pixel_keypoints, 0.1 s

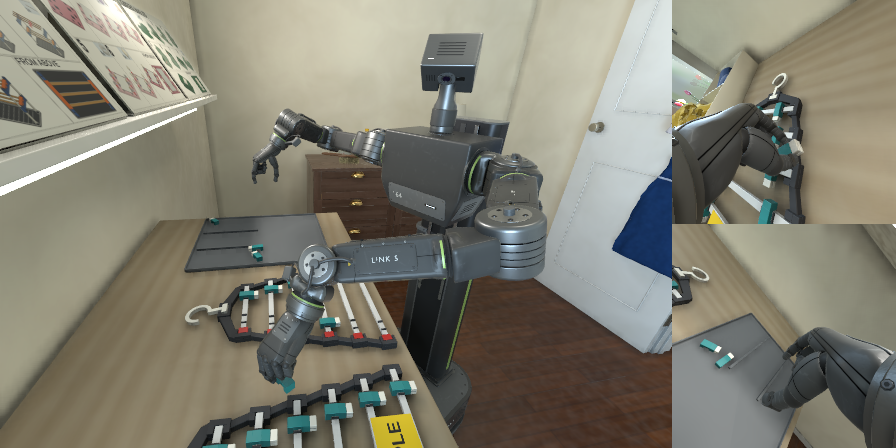R -233 -146 1003, -4 90 42, -91 14 -39, 36, tips 13 6 105, 12 72 106, 5 36 62, -8 34 56, -18 33 50. L -98 256 524, -3 90 43, 64 -31 71, 6, tips 13 -26 104, 13 -51 105, 6 -38 53, -9 -35 47, -18 -35 43. Base. Camera 523, 4 -91 -42

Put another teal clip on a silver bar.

R427377500439431502419434498t500500500i500500500m500500500r500500500l499500499 L450629532457703523447712537t501488497i502511496m500500500r500500500l500500500 B500500500
